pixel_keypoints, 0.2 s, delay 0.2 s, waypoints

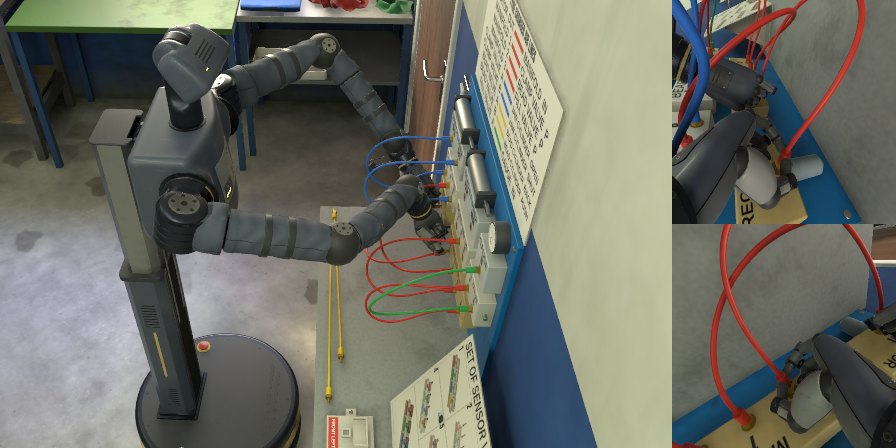R 278 82 1775, 58 81 1, -3 1 100, 2, tips 19 34 106, 19 57 108, 6 46 62, -10 44 56, -22 42 50. L 277 -45 1909, 66 56 50, 3 -69 73, 3, tips 19 -34 106, 19 -58 108, 7 -45 62, -10 -44 56, -23 -42 51. Base. Camera 2197, 1 -73 -68

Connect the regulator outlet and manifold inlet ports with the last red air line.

R573494499606542502605542497t500512494i502487492m500499501r500500499l500500501 L569438502597471497598476501t500493497i500508495m500501501r500500500l500500500 B500500500
